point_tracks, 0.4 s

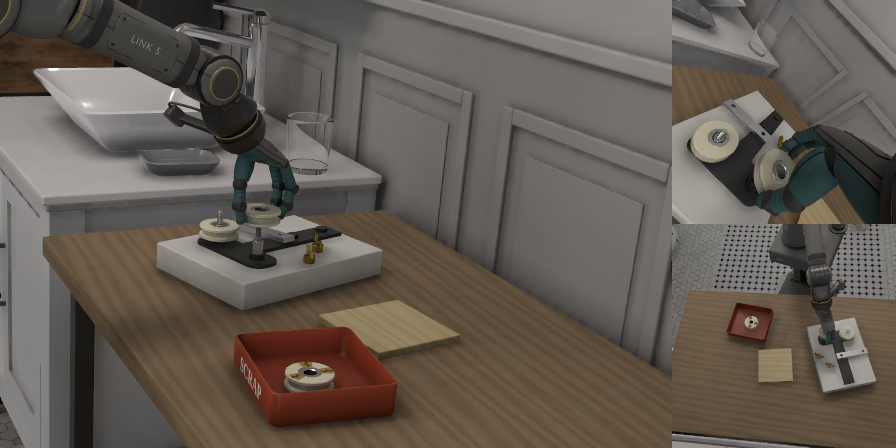R -99 -16 1462, -8 95 30, 72 -15 68, 48, tips 13 8 105, 20 68 105, 5 69 105. Base. Camera 1390, 8 -95 -30
0: (265.4, 121.1, 1.426)
1: (239.5, 214.7, 1.439)
2: (279.0, 207.2, 1.486)
3: (0.013, 0.008, 0.105)
4: (0.020, 0.068, 0.105)
5: (0.005, 0.069, 0.105)
base: (0.000, 0.000, 0.000)

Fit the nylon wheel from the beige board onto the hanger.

0: (264.2, 127.9, 1.428)
1: (242.7, 220.6, 1.446)
2: (273.5, 214.5, 1.482)
3: (0.013, 0.025, 0.103)
4: (0.019, 0.061, 0.104)
5: (0.005, 0.058, 0.103)
